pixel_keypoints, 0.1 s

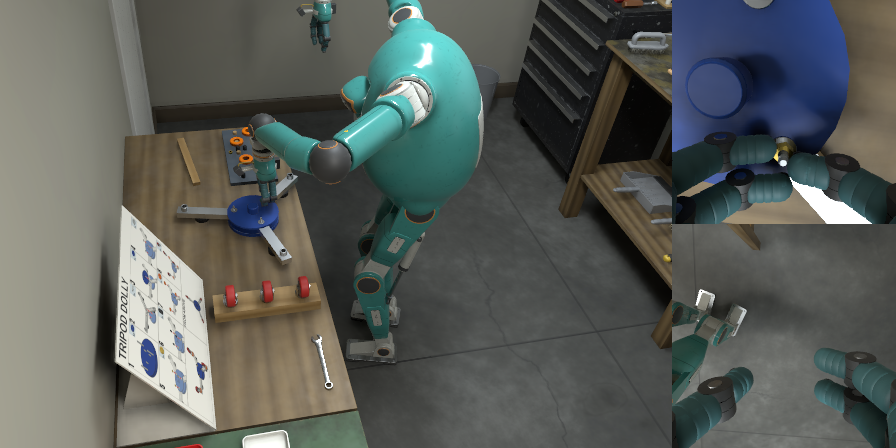R -50 -599 2163, -5 75 66, -35 -63 69, 40, tips 0 -29 145, 12 28 146, -12 28 146. L -196 -69 1809, -4 75 66, -33 -63 70, 1, tips 0 11 131, 12 -13 131, -12 -2 128. Base. Camera 1187, 5 -75 -66

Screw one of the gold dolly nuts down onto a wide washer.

R485178500486235501481225498t500500500i500500500m500501500 L427410500424458500432465501t500502499i500496500m500497500 B500500500
